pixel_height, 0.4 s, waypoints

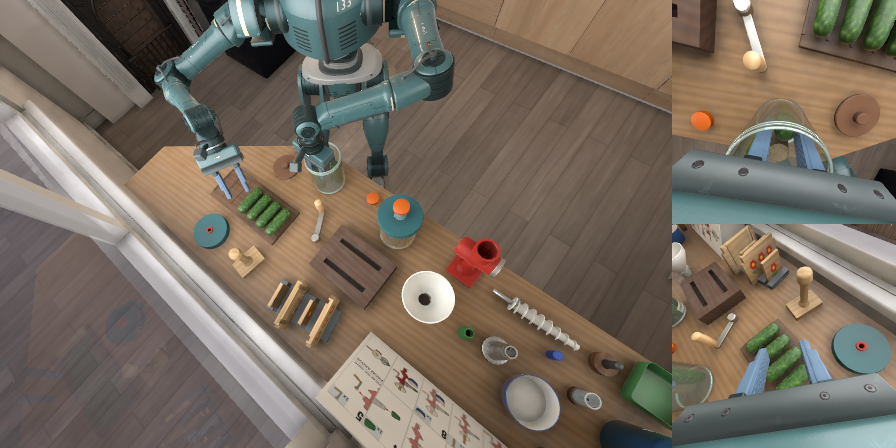R -387 742 390, 24 72 -65, -93 -1 -35, 44. L -162 788 460, -5 100 -7, -77 1 64, 29. Base. Camera 885, -13 93 34, 99 14 0

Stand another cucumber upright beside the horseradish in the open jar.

R238190131501520500500 L318171095501500501496 B500500500
